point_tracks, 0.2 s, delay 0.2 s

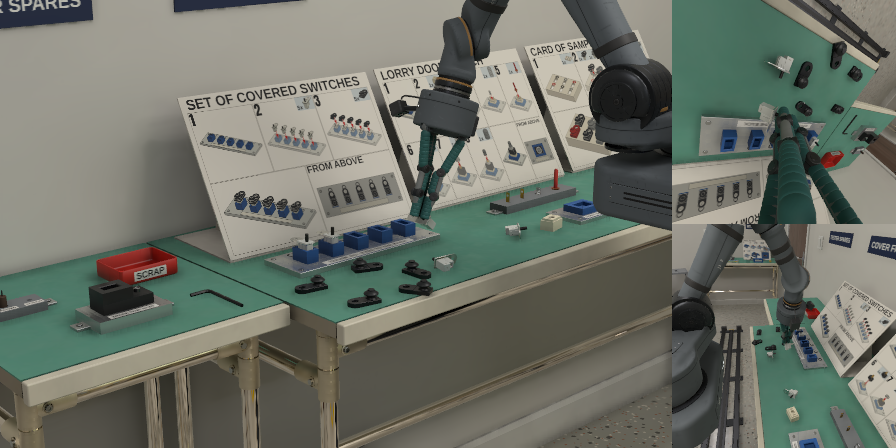R 141 -23 1886, -26 96 6, 24 13 -96, 6. Base. Camera 601, -2 -96 -28
0: (437.4, 140.6, 1.878)
1: (416.2, 208.7, 1.898)
2: (421.0, 210.5, 1.874)
base: (0.000, 0.000, 0.000)

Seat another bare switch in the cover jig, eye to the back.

0: (412.2, 142.6, 1.936)
1: (374.7, 200.1, 1.919)
2: (378.5, 199.0, 1.900)
